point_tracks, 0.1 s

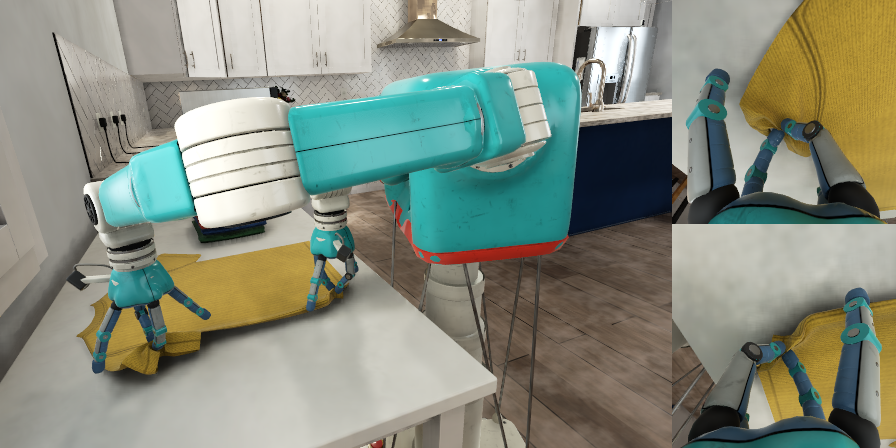R -2 121 738, 5 94 33, -86 -13 50, 0, tips 0 -7 123, 82 0 119, 0 6 123, -82 0 119. L -274 175 575, 7 95 31, -72 -17 67, 0, tips 0 5 123, 76 0 122, 0 -9 122, -84 0 118. Base. Camera 374, -6 -95 -32
0: (330.3, 227.6, 0.698)
1: (338.2, 286.7, 0.733)
2: (329.4, 284.5, 0.743)
3: (0.000, -0.007, 0.123)
4: (0.082, 0.000, 0.119)
5: (0.000, 0.006, 0.123)
6: (-0.082, 0.000, 0.119)
10: (135.4, 266.3, 0.538)
11: (150.9, 336.4, 0.582)
12: (156.2, 341.3, 0.569)
13: (0.000, 0.005, 0.123)
14: (0.076, 0.000, 0.122)
15: (0.000, -0.009, 0.122)
16: (-0.084, 0.000, 0.118)
base: (0.000, 0.000, 0.000)

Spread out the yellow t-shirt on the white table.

0: (329.7, 223.9, 0.700)
1: (337.5, 283.2, 0.734)
2: (329.2, 280.7, 0.746)
3: (0.000, 0.022, 0.097)
4: (0.080, 0.000, 0.120)
5: (0.000, -0.034, 0.080)
6: (-0.080, 0.000, 0.120)
10: (134.6, 255.1, 0.543)
11: (150.4, 325.4, 0.587)
12: (154.9, 330.3, 0.573)
13: (0.000, -0.026, 0.095)
14: (0.075, 0.000, 0.122)
15: (0.000, 0.031, 0.083)
16: (-0.085, 0.000, 0.118)
